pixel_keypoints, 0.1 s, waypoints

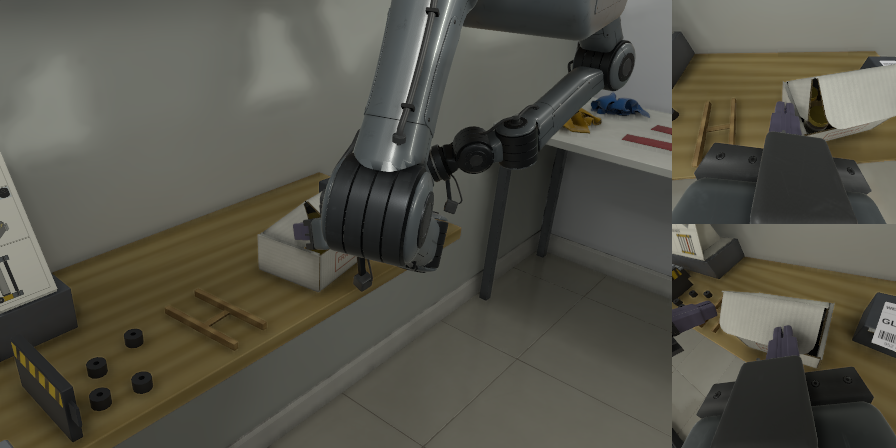R 68 -67 1226, -90 33 30, 13 -45 89, 2. L -59 12 1109, -61 2 79, 78 -14 61, 1. Base. Camera 660, 3 -89 -46

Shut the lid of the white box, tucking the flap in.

R590413500532450498533442502 L480484492458495503445495503 B500500500
